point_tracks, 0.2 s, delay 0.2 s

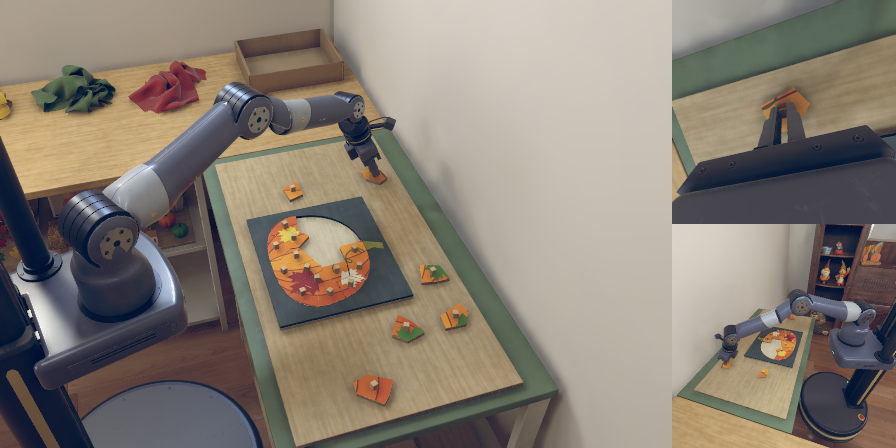R 101 -143 1756, 33 62 71, 32 64 -70, 11. Base. Camera 1915, 0 -74 -67
0: (359.1, 136.8, 1.670)
1: (370.9, 165.6, 1.767)
2: (375.0, 172.4, 1.745)
base: (0.000, 0.000, 0.000)

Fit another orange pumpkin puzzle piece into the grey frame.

0: (357.5, 126.1, 1.638)
1: (370.6, 158.1, 1.728)
2: (372.8, 162.6, 1.714)
